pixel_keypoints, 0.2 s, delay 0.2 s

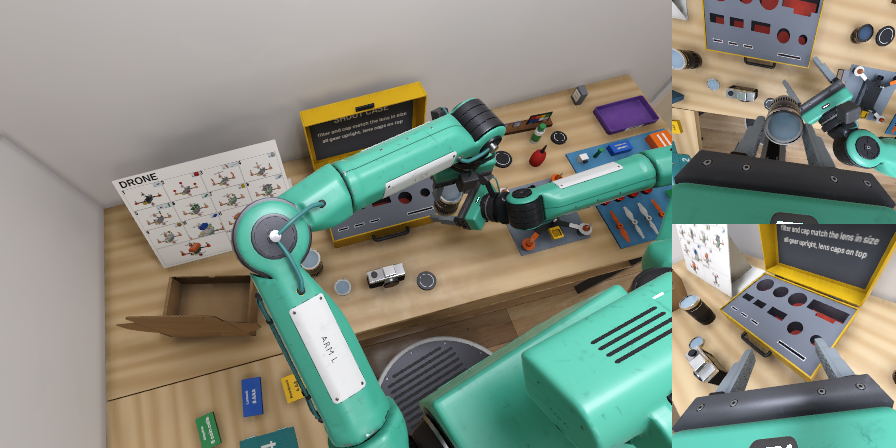R 275 -53 1035, -66 -10 75, 49 -81 33, 83. L 239 -69 837, 8 41 91, 97 -25 2, 52. Base. Camera 1097, -8 -40 -91

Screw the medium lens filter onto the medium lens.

R643473513590491502604442503 L624397494626437497599454493 B500500500
